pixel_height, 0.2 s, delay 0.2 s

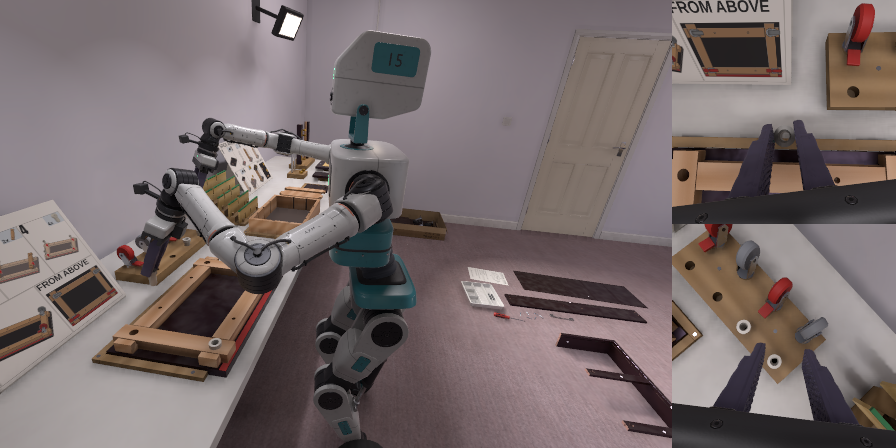R -487 399 1106, -30 93 -19, -53 0 85, 45. L -453 461 734, -41 91 0, -1 -1 100, 24. Base. Camera 569, 2 39 92, 100 -6 0

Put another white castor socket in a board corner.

R192198170500500500500 L136290107499501499476 B500500500
